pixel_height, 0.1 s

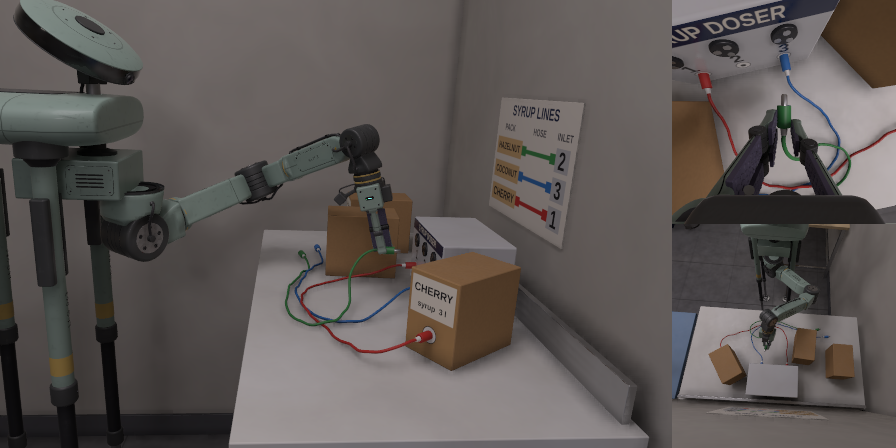R 123 354 1202, 26 96 -4, -14 0 -99, 17. Base. Camera 500, 1 25 97, 100 -5 0

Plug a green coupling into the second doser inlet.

R386257103501486504483
